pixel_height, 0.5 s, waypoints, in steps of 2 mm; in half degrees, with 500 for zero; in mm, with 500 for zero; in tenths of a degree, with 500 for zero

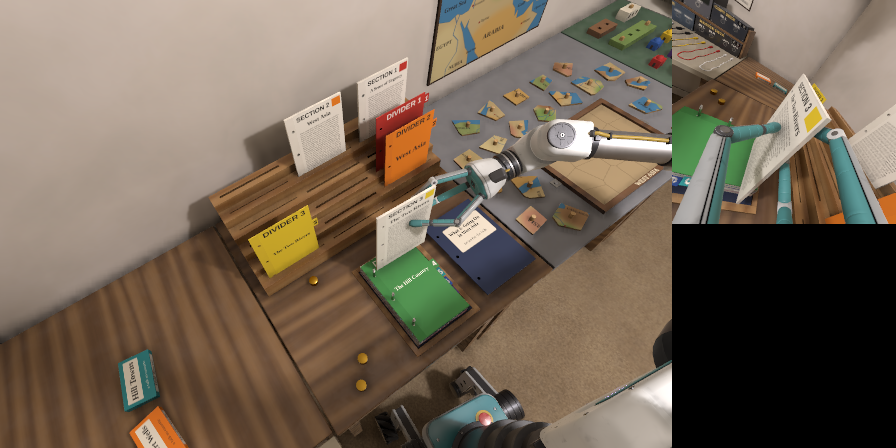R 101 665 435, -90 27 -35, -38 -6 92, 7, tips 0 -12 199, 6 5 200, -7 6 200. Base. Camera 1607, -7 84 54, 100 9 0

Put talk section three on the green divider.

R411223455487501527493t500504501i496496500m504496500 B500500500
